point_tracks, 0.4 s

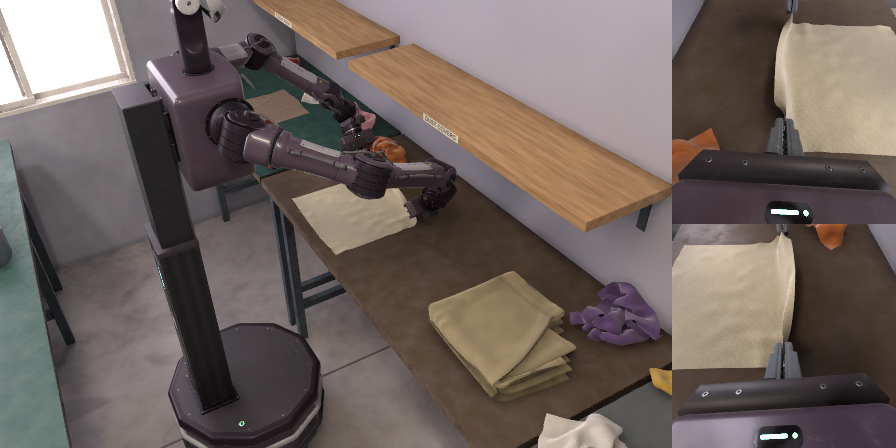R 234 -39 1928, -24 22 94, 87 -38 31, 3. L 108 -191 2146, 38 92 -8, -90 35 -27, 3. Base. Camera 1176, -7 -80 -59
0: (427.7, 199.8, 1.815)
1: (409.4, 211.5, 1.925)
2: (415.7, 208.7, 1.932)
10: (353.4, 133.7, 2.155)
11: (364.2, 167.3, 2.143)
12: (370.3, 165.1, 2.149)
base: (0.000, 0.000, 0.000)

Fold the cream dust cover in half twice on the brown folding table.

0: (422.5, 196.5, 1.799)
1: (406.1, 207.9, 1.911)
2: (411.6, 205.2, 1.916)
10: (348.6, 130.5, 2.140)
11: (361.0, 163.9, 2.129)
12: (366.2, 161.7, 2.134)
